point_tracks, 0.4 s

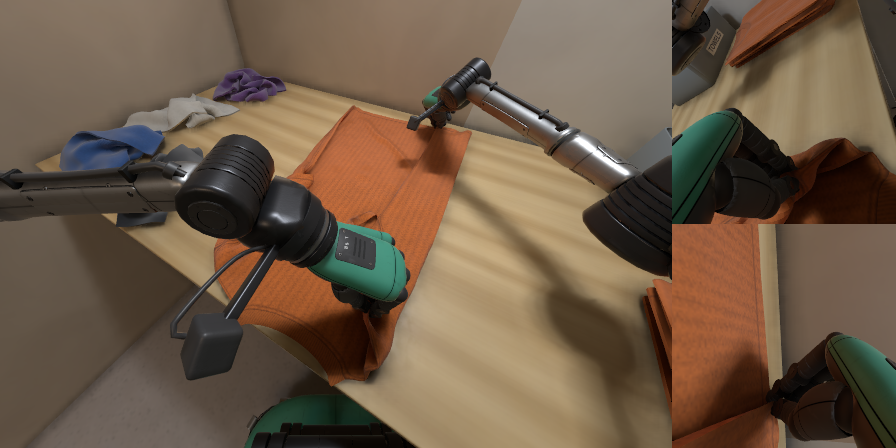R 290 -279 627, 51 28 81, -34 -80 49, 0, tips 14 45 123, 23 52 126, 5 45 124, -13 47 121, -27 49 109. L 44 107 294, 11 62 78, -99 -4 16, 0, tips 16 -43 123, 21 -51 126, 3 -47 125, -13 -47 122, -28 -49 109. Base. Head 0 34. Camera 346, 0 -62 -78
0: (431.7, 90.6, 0.530)
1: (440.6, 125.4, 0.623)
2: (436.5, 121.2, 0.632)
3: (0.014, 0.045, 0.123)
4: (0.023, 0.052, 0.126)
5: (0.005, 0.045, 0.124)
6: (-0.013, 0.047, 0.121)
7: (-0.027, 0.049, 0.109)
10: (370.0, 259.9, 0.200)
11: (360.8, 303.9, 0.295)
12: (376.2, 305.4, 0.292)
13: (0.016, -0.043, 0.123)
14: (0.021, -0.051, 0.126)
15: (0.003, -0.047, 0.125)
16: (-0.013, -0.047, 0.122)
17: (-0.028, -0.049, 0.109)
base: (0.000, 0.000, 0.000)
head: (-0.001, 0.601)

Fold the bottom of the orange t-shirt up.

0: (431.7, 90.6, 0.530)
1: (440.6, 125.4, 0.623)
2: (436.6, 121.2, 0.632)
3: (0.021, 0.083, 0.098)
4: (0.018, 0.024, 0.111)
5: (0.005, 0.036, 0.118)
6: (-0.013, 0.046, 0.121)
7: (-0.028, 0.049, 0.109)
10: (327.1, 258.1, 0.211)
11: (347.1, 304.9, 0.301)
12: (361.9, 307.1, 0.294)
13: (0.021, -0.082, 0.098)
14: (0.018, -0.023, 0.111)
15: (0.006, -0.036, 0.118)
16: (-0.013, -0.048, 0.122)
17: (-0.028, -0.050, 0.109)
